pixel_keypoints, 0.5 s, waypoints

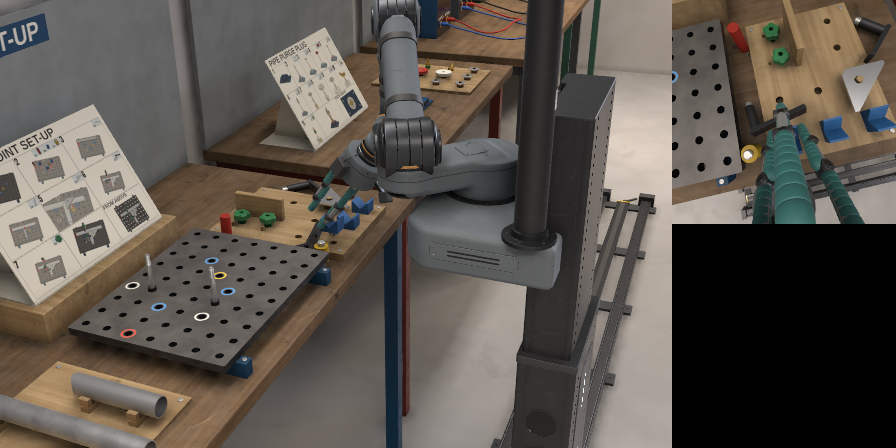R -30 -23 1943, -51 62 59, -2 -70 72, 43. Base. Camera 917, -4 -89 -45

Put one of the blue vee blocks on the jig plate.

R465429444438496447438471444 B500500500
